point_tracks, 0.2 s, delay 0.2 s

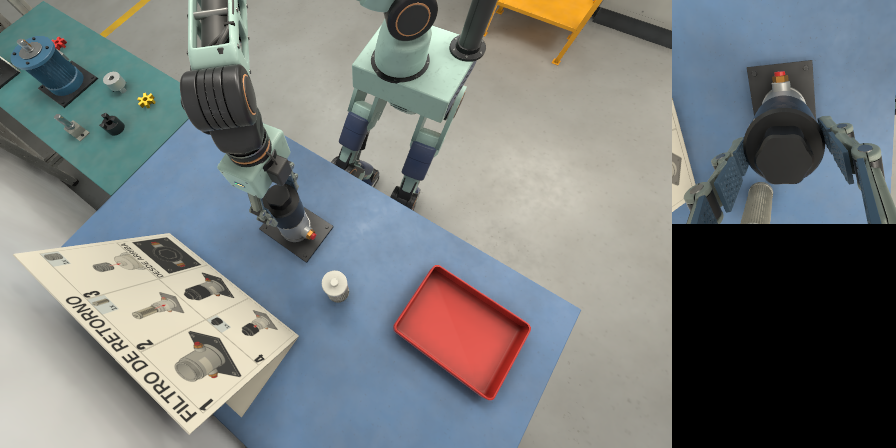R -111 -46 622, 8 35 93, 45 -85 28, 74. Camera 721, -8 -35 -93
0: (261.4, 168.9, 0.510)
1: (267.3, 219.8, 0.609)
2: (290.8, 180.5, 0.635)

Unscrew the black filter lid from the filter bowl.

0: (261.3, 168.4, 0.511)
1: (286.9, 217.1, 0.608)
2: (272.1, 182.4, 0.638)
